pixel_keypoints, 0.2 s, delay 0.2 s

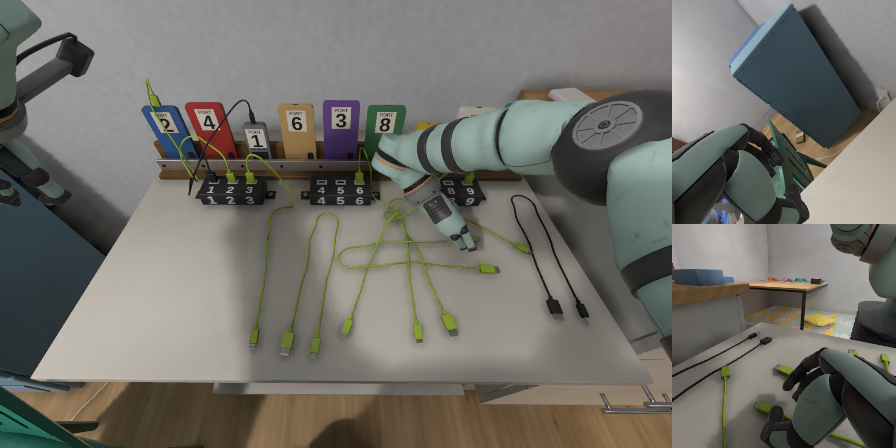R 247 22 514, 69 40 60, 11 77 -63, 12, tips 14 22 91, 14 57 92, 6 37 63. L -325 -19 298, 1 64 77, 100 0 -1, 15, tips 14 -20 90, 14 -59 92, 5 -37 62. Base. Head 0 33. Camera 432, 0 -63 -77

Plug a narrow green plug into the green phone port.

R605485537629512534637536529t500499500i500500500m500500500 L104308500t500500500i501499500m500500500 B500500500
